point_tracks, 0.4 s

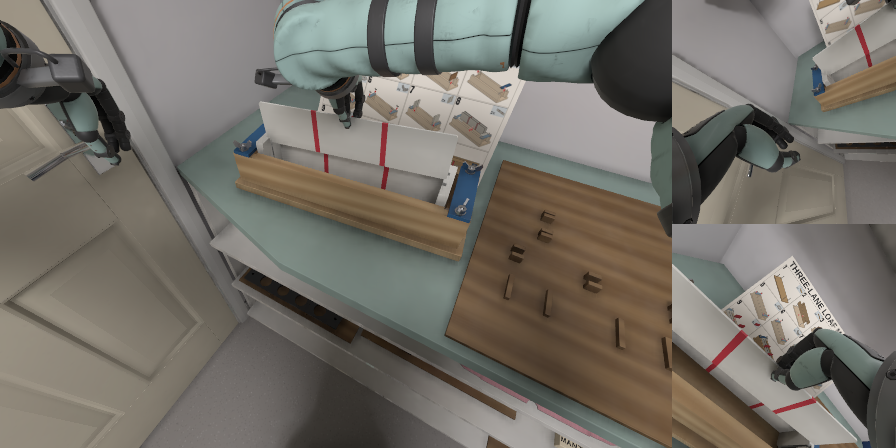R 21 -177 513, 11 54 83, 40 -79 46, 0, tips 12 34 104, 18 43 106, 2 44 105. L -262 -89 359, 0 64 77, 17 75 -63, 13, tips 13 -27 104, 17 -52 106, 4 -52 106. Base. Head 0 40. Camera 468, 0 -65 -76
0: (340.1, 46.2, 0.413)
1: (344.9, 122.6, 0.508)
2: (349.4, 115.1, 0.518)
3: (0.012, 0.034, 0.104)
4: (0.018, 0.043, 0.106)
5: (0.002, 0.044, 0.105)
10: (39.2, 35.0, 0.267)
11: (110.6, 156.6, 0.349)
12: (118.8, 140.0, 0.370)
13: (0.013, -0.027, 0.104)
14: (0.017, -0.052, 0.106)
15: (0.004, -0.052, 0.106)
base: (0.000, 0.000, 0.000)
head: (0.000, 0.699)

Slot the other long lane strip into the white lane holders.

0: (342.7, 50.5, 0.415)
1: (345.1, 125.6, 0.511)
2: (349.6, 118.2, 0.521)
3: (0.019, 0.069, 0.082)
4: (0.015, 0.016, 0.090)
5: (0.004, 0.031, 0.098)
10: (39.2, 35.0, 0.267)
11: (110.5, 156.8, 0.348)
12: (118.7, 139.9, 0.370)
13: (0.013, -0.026, 0.104)
head: (-0.001, 0.699)
